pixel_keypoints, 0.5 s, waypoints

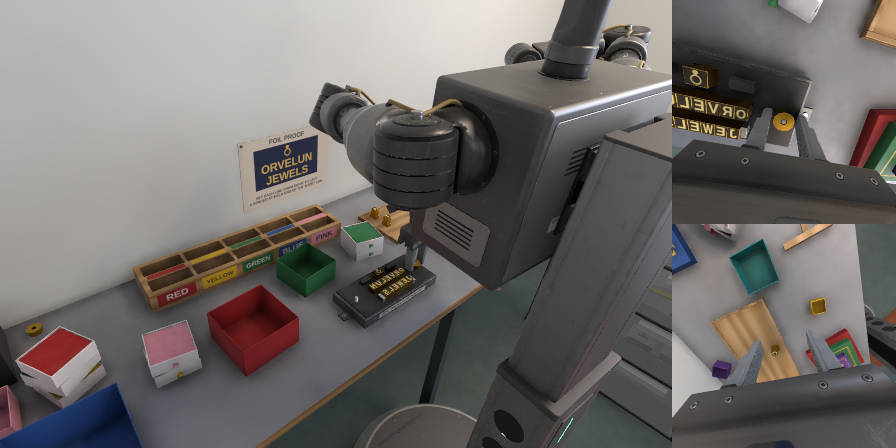R 483 -199 1260, -5 83 56, 50 50 -71, 60. L 202 98 1059, -5 83 55, 75 -33 57, 34. Base. Camera 703, 4 -83 -55

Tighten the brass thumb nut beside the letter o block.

R667344500 L585497500573545505583564494 B500500500
